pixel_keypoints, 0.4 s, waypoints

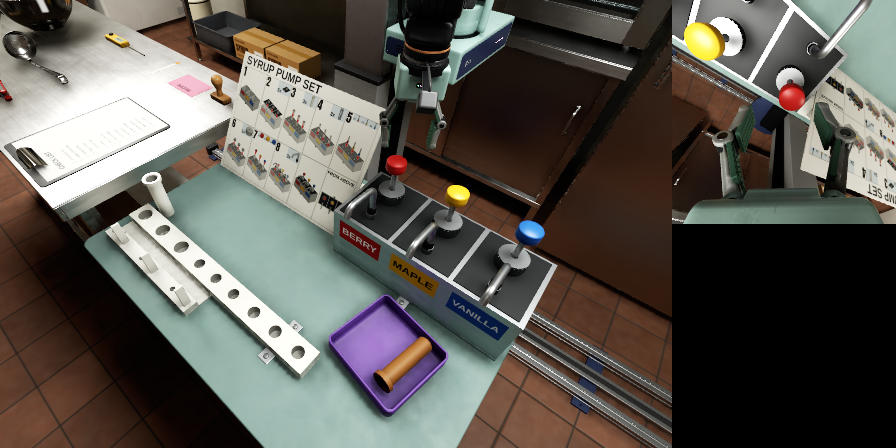R 124 -144 612, -2 67 74, -100 -5 2, 66. Base. Camera 634, 2 -66 -75

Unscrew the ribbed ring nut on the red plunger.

R577269515589374510539367516
